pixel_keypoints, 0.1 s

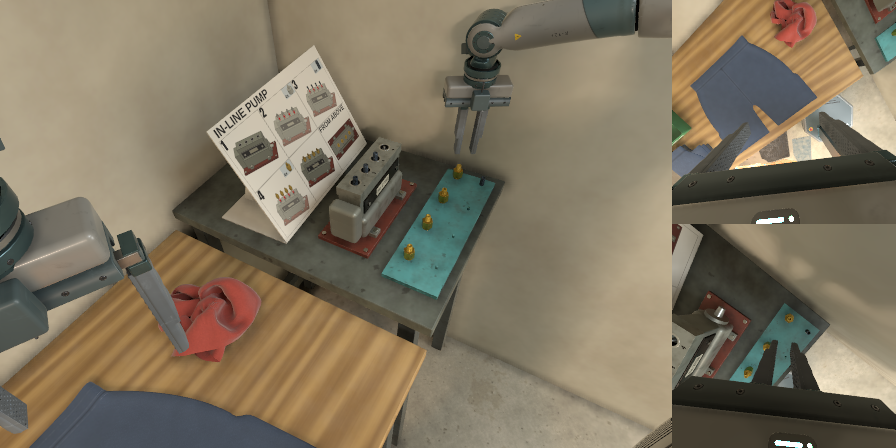R 296 -176 996, 5 69 73, 100 0 -6, 24. L -209 131 385, 5 69 72, 87 -39 31, 128. Base. Camera 752, -5 -69 -72

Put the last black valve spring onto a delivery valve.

R656340543636403542655405536 L188603500346661500173785500 B500500500
